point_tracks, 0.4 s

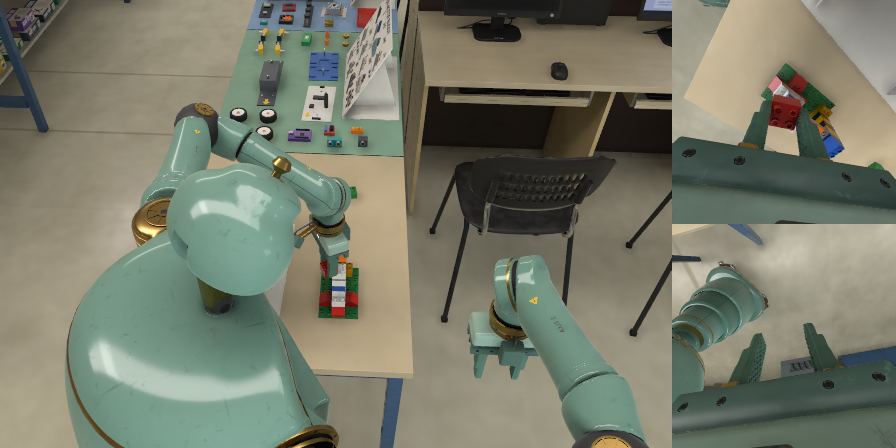R 258 234 998, 0 72 69, 100 3 -3, 47. L -16 93 1388, 0 71 70, -40 -65 65, 31. Base. Camera 1213, 0 -71 -70
0: (509.8, 323.2, 0.915)
1: (474.6, 367.9, 0.999)
2: (516.4, 369.4, 0.997)
10: (327.4, 226.6, 1.303)
11: (323.4, 256.8, 1.404)
12: (332.3, 272.3, 1.371)
base: (0.000, 0.000, 0.000)

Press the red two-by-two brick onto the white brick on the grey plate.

0: (509.7, 323.5, 0.916)
1: (474.4, 368.2, 1.000)
2: (516.2, 369.6, 0.998)
10: (337.3, 219.6, 1.330)
11: (337.3, 250.6, 1.429)
12: (337.3, 263.5, 1.401)
